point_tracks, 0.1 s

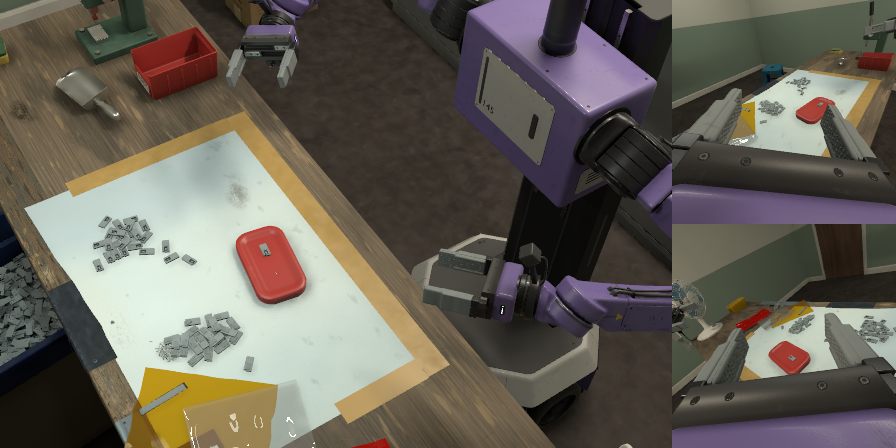R -147 -272 1689, -22 79 -57, -96 -5 29, 91. L 160 81 1410, -95 -21 24, 32 -50 81, 94. Camera 1383, 1 -64 -77
0: (272.7, 33.6, 1.757)
1: (284.0, 77.3, 1.673)
2: (228.6, 76.8, 1.705)
10: (514.9, 292.6, 1.381)
11: (445.9, 255.8, 1.456)
12: (429.4, 296.0, 1.364)

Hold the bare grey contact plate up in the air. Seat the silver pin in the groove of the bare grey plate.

0: (270.4, 39.0, 1.757)
1: (283.4, 83.9, 1.676)
2: (228.8, 83.8, 1.704)
10: (505.5, 286.5, 1.395)
11: (434.2, 253.3, 1.465)
12: (421.7, 299.3, 1.378)
